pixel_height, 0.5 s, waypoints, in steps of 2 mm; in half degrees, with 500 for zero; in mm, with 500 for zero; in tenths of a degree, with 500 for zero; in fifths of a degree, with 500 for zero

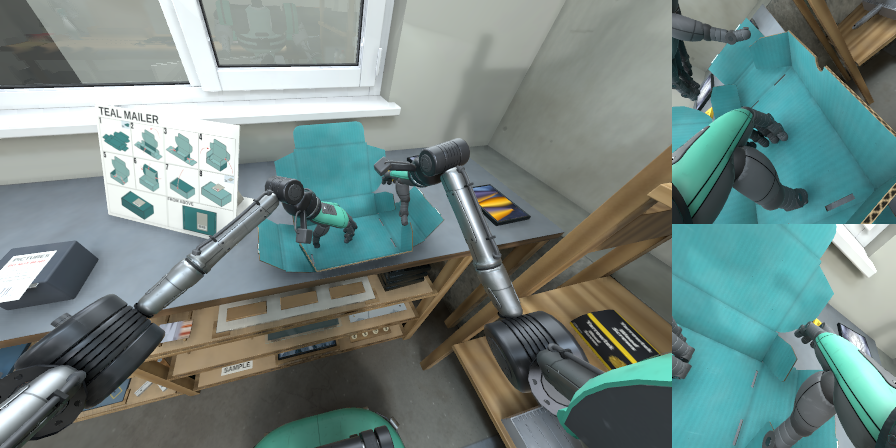R 167 386 461, 0 100 0, -11 0 99, 96, tips 15 -36 106, 21 130 107, 4 130 108, -12 130 105, -31 124 84. L 9 464 392, -2 99 11, -96 2 -28, 69, tips 16 -2 124, 20 -83 125, 4 -89 125, -12 -90 122, -28 -90 109. Base. Head -12 36. Camera 1261, 2 71 70, 100 -3 0

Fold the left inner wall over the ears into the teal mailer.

R391207430500499500500t500500500i500500500m500500500r500500500l500501499 L332243392499500500499t500497500i500495501m500500500r500500500l500498500 B500500500 E505502
